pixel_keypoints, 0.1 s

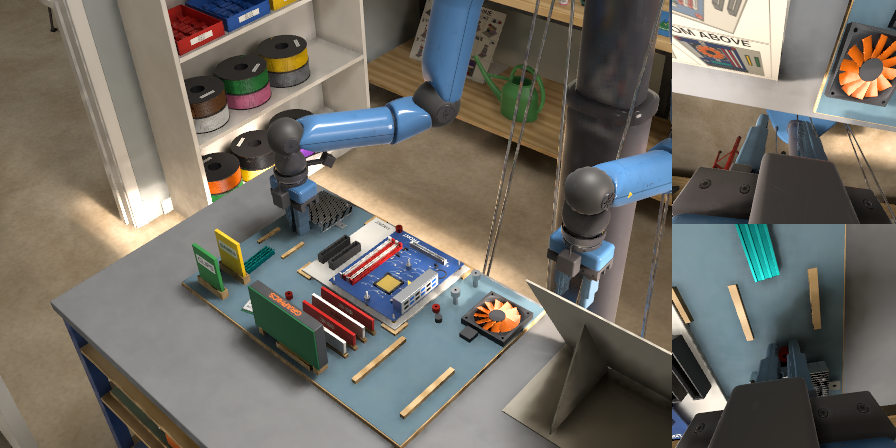R -77 5 1699, 9 78 62, -70 -40 59, 13. L 413 120 1396, 9 77 63, -71 -40 58, 38. Base. Camera 1088, -9 -77 -63

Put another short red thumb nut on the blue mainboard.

R457426494467500496459492494 L743524500 B500500500
